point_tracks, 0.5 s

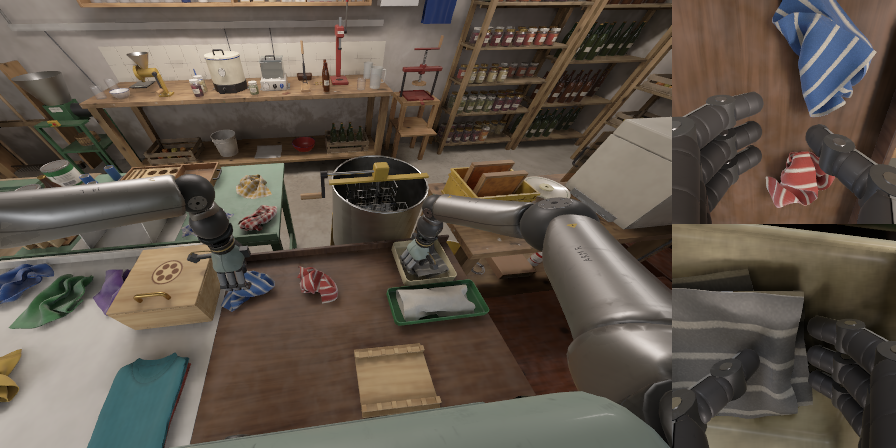R 313 160 884, 6 67 74, -95 26 -16, 35, tips 0 -27 145, 23 26 146, 0 25 147, -23 25 147. L -280 156 664, 0 69 72, -10 -72 69, 32, tips 0 26 145, 23 -24 147, 0 -24 146, -23 -24 147. Base. Camera 776, 0 -69 -73
0: (421.1, 245.3, 0.795)
1: (420.6, 261.5, 0.888)
2: (408.2, 265.6, 0.879)
3: (0.000, -0.027, 0.145)
4: (0.023, 0.026, 0.146)
5: (0.000, 0.025, 0.147)
6: (-0.023, 0.025, 0.147)
10: (226.4, 251.2, 0.578)
11: (242.1, 268.1, 0.682)
12: (238.8, 283.5, 0.646)
13: (0.000, 0.026, 0.145)
14: (0.023, -0.024, 0.147)
15: (0.000, -0.024, 0.146)
16: (-0.023, -0.024, 0.147)
base: (0.000, 0.000, 0.000)

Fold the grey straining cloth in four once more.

0: (421.8, 245.2, 0.796)
1: (420.2, 261.8, 0.888)
2: (410.1, 265.1, 0.881)
3: (0.000, -0.018, 0.142)
4: (0.023, 0.021, 0.145)
5: (0.000, 0.022, 0.145)
6: (-0.023, 0.020, 0.146)
10: (226.3, 251.2, 0.577)
11: (242.1, 268.1, 0.682)
12: (238.8, 283.6, 0.646)
14: (0.023, -0.024, 0.146)
